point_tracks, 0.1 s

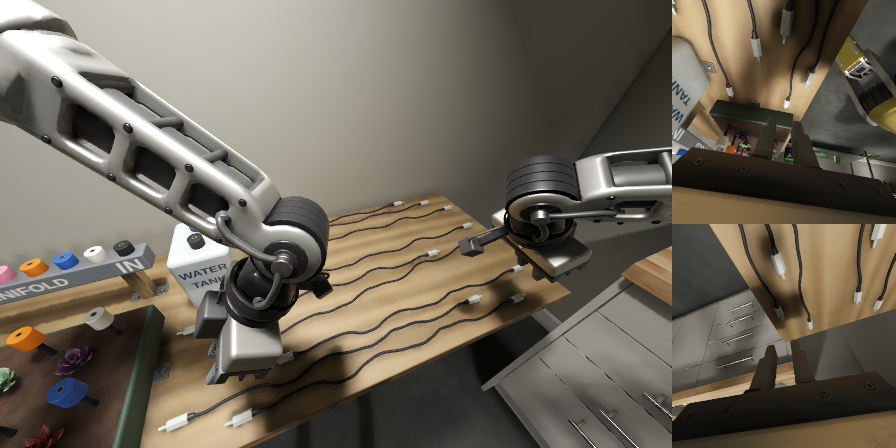R 341 74 403, 52 54 66, -24 -65 72, 21. L -145 170 288, -52 75 40, 32 61 -73, 21. Base. Head 0 40. Camera 438, 0 -77 -64
0: (534.1, 229.4, 0.324)
1: (541.7, 274.9, 0.388)
2: (521.6, 256.6, 0.418)
10: (254.3, 299.9, 0.239)
11: (216.9, 378.2, 0.273)
12: (218.5, 343.6, 0.303)
base: (0.000, 0.000, 0.000)
head: (0.002, 0.699)

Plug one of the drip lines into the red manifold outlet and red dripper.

0: (528.9, 249.4, 0.350)
1: (540.9, 284.6, 0.414)
2: (520.8, 267.2, 0.444)
10: (274.5, 334.1, 0.253)
11: (229.2, 406.8, 0.280)
12: (229.3, 370.4, 0.310)
head: (0.003, 0.700)
